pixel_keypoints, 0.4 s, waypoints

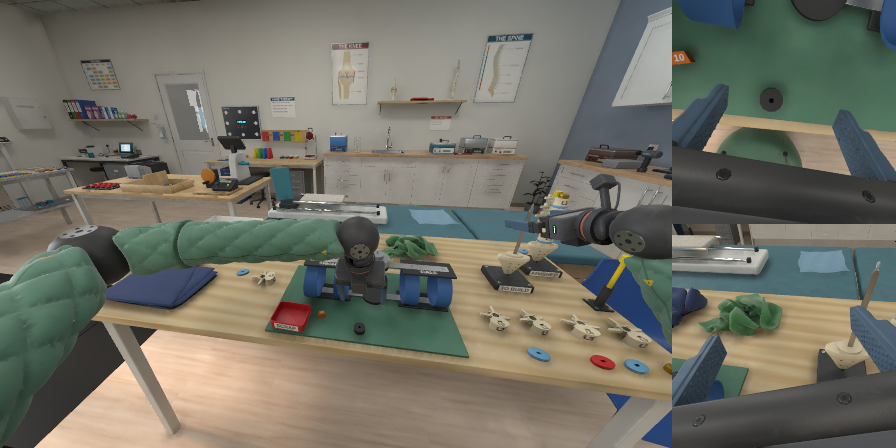R 499 -13 566, -5 -12 99, 98 -19 2, 110. L 69 191 586, 12 78 61, 97 3 -23, 93. Base. Camera 536, 0 -91 -41

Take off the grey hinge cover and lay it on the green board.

R749500500670498500719484500 L520527456551568473510557512 B500500500
